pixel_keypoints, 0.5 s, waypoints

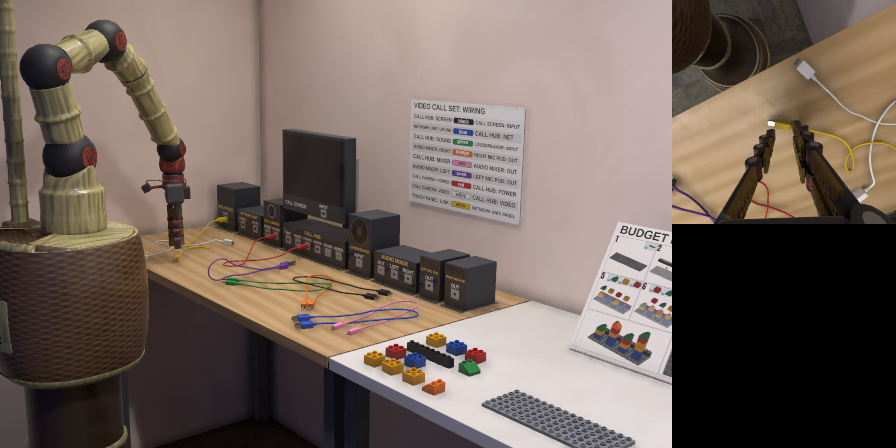R -479 50 2504, 2 97 23, -25 -21 94, 28. Base. Camera 1451, 0 -98 -21

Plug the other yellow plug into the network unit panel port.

R339465500347525504336521497 B500500500
